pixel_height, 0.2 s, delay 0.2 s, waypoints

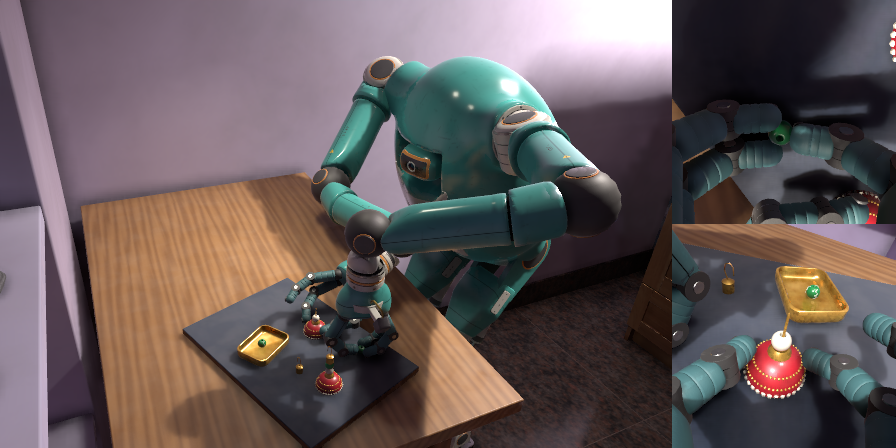R -11 626 770, -68 33 -66, -73 -22 64, 47, tips 0 -27 146, 12 57 146, -12 19 147. L 64 652 716, 0 100 0, -96 0 -29, 3, tips 0 12 128, 12 -10 130, -12 -8 129. Base. Camera 663, 2 49 87, 100 -4 0

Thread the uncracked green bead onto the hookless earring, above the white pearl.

R315319037500499500497t500501499i500500500m500497499 L358339041500498501498t500499500i500503499m500502500 B499500500
